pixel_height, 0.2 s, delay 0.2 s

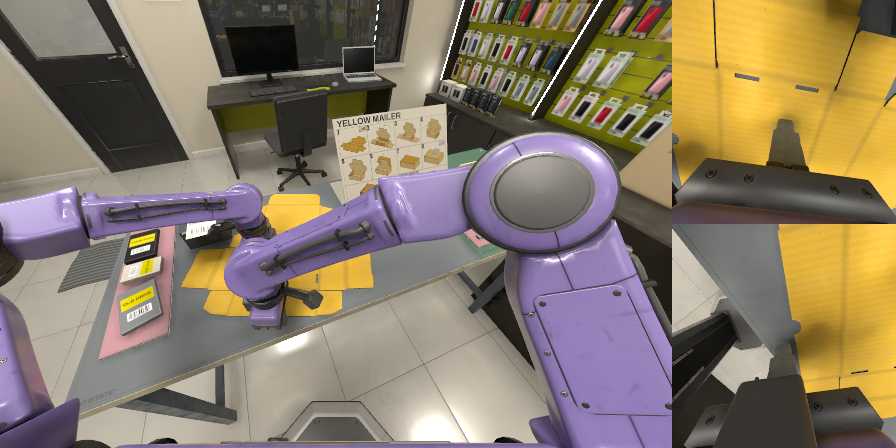R -124 503 194, 0 100 0, 0 0 100, 0. L -197 517 365, 0 100 1, 0 -1 100, 0. Base. Head 0 46. Camera 532, 0 72 70, 100 0 0

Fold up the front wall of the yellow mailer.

R280318022500500500500 L266260006499500500500 B500500500
